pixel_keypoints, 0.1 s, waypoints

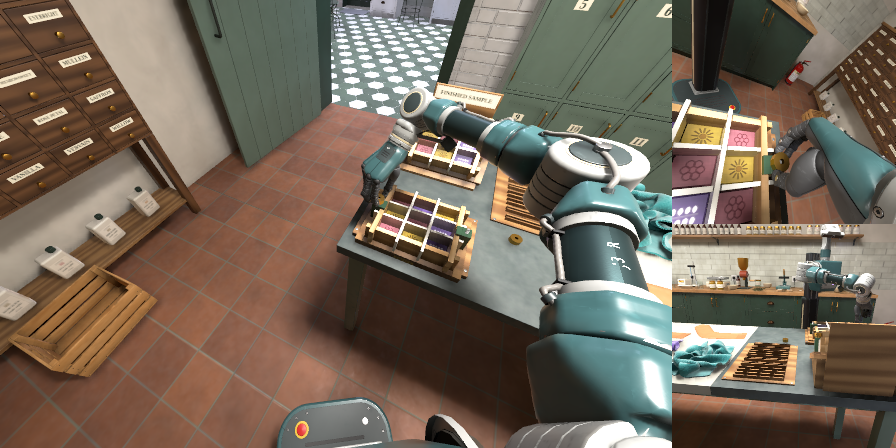R 114 -71 649, 2 64 77, -82 45 -36, 22, tips 13 28 124, 25 64 126, 6 65 125, -10 40 61, -21 39 55. Base. Camera 553, 0 -63 -78

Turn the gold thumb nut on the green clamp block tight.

R549402500547457493538461507t504515497i498491498m499494498r500500499l500500499 B500499500
